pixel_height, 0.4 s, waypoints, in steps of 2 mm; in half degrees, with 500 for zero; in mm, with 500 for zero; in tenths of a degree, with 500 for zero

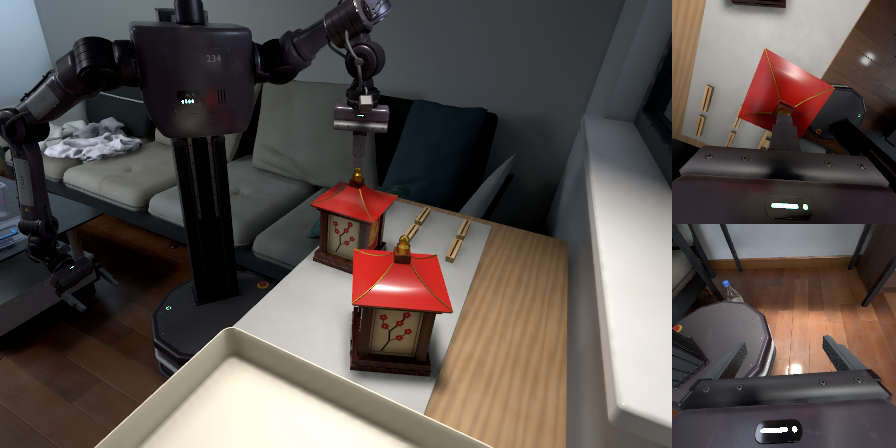R -670 816 932, 78 57 -27, -32 0 -95, 110. L 65 314 833, 1 100 -1, -100 1 9, 0. Base. Camera 1338, 3 50 87, 100 -5 0

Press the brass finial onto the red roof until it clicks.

R098294261500500500500 L358158514502500501501 B500500500
